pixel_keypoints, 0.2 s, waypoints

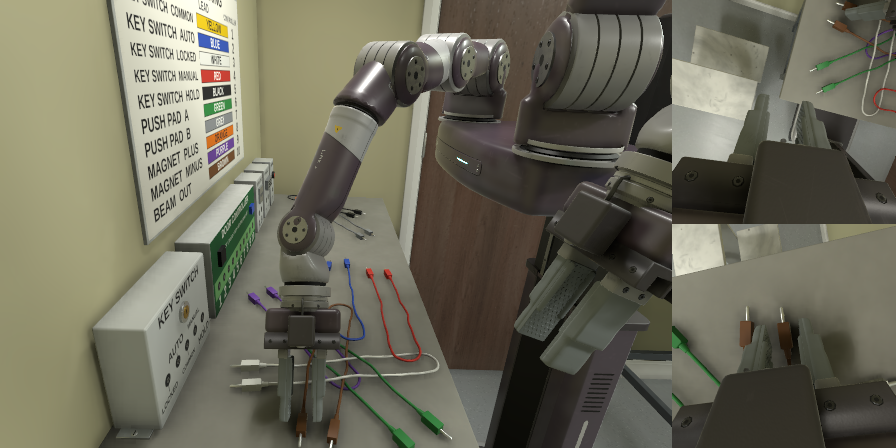R -43 232 482, -1 97 -23, -100 -1 0, 29. L 175 94 314, -41 86 31, -9 -38 92, 29. Base. Camera 419, 4 -93 -36

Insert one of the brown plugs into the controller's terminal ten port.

R468632503483778503444777503 L808481499 B500500500
